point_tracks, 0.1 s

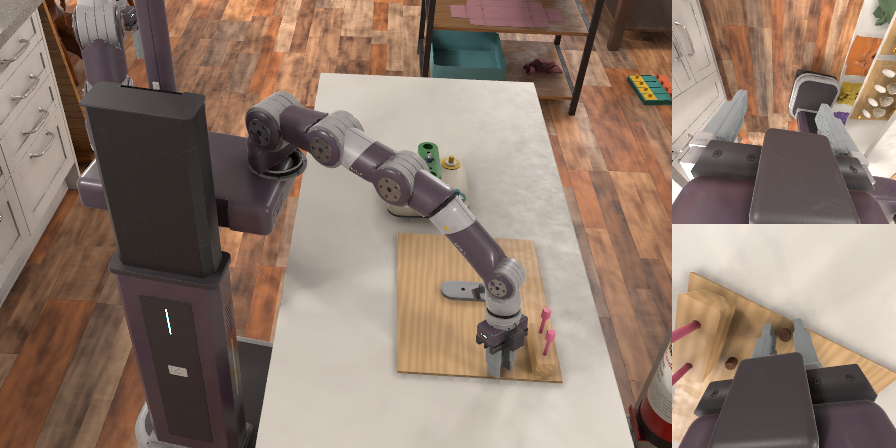R 338 292 1513, 8 85 53, -83 35 -43, 27. L -577 -467 1987, -1 77 64, 98 15 -16, 94. Base. Camera 1219, 1 -76 -64
0: (501.7, 319.8, 1.450)
1: (507.7, 360.4, 1.523)
2: (491.0, 370.1, 1.503)
10: (113.2, 7.6, 1.910)
11: (141.0, 52.5, 1.978)
12: (101.6, 47.7, 1.996)
base: (0.000, 0.000, 0.000)

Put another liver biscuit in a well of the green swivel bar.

0: (501.5, 319.7, 1.451)
1: (505.1, 362.0, 1.520)
2: (493.4, 368.8, 1.506)
10: (113.2, 7.7, 1.910)
11: (140.9, 52.5, 1.979)
12: (101.6, 47.7, 1.997)
